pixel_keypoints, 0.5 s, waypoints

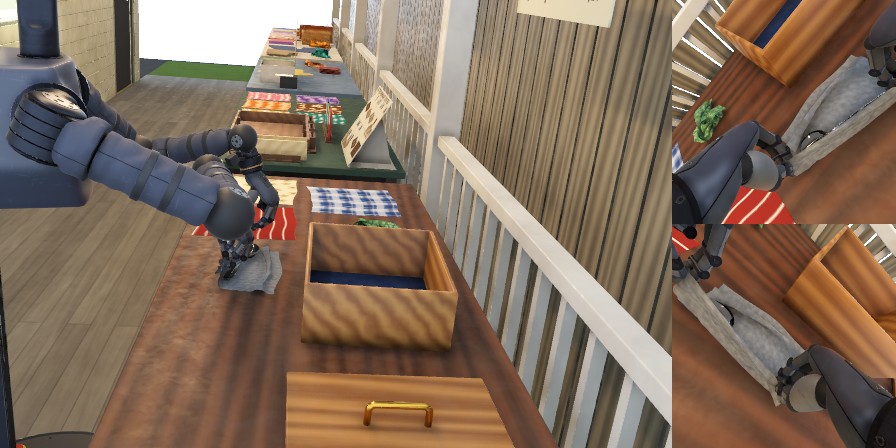R -253 86 1606, -37 88 29, 93 33 17, 0, tips 18 48 122, 23 58 126, 5 47 121, -11 43 56, -22 42 51. L -213 0 1794, -36 85 37, -90 -42 8, 0, tips 15 -43 123, 23 -53 124, 6 -53 124, -10 -43 56, -22 -42 51. Base. Camera 686, 8 -94 -33

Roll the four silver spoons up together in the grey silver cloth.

R418493501393557500402562500t503532479i496476489m500488493r500500500l500500500 L442445500420499501429507501t506463477i497519491m499519489r499500500l500500500 B500500500
